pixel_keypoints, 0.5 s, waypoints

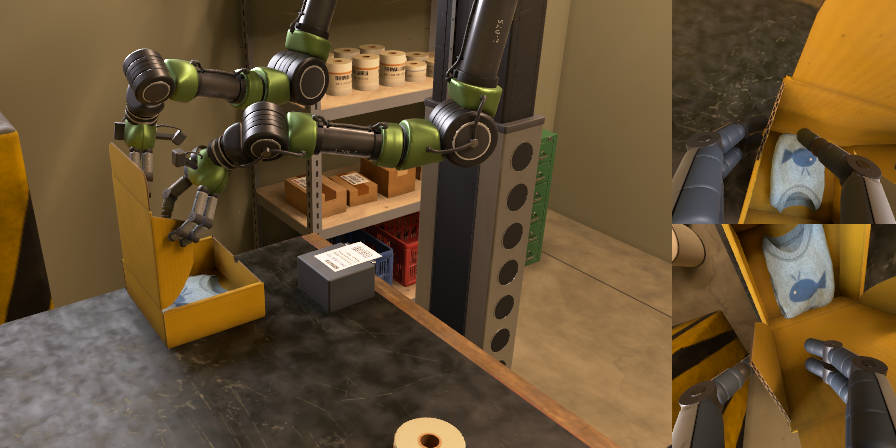R -381 -58 1357, -12 97 22, 38 25 -89, 44, tips 0 -31 145, 12 30 146, -12 30 146. L -280 8 1219, -53 85 3, -65 -43 63, 33, tips 0 23 144, 12 -25 146, -12 -29 146. Base. Camera 1612, 0 -90 -44

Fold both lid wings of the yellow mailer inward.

R305360502301449500305459504t500502500i500499500m500499500 L373416501331495503344513506t500498500i500501500m500504499
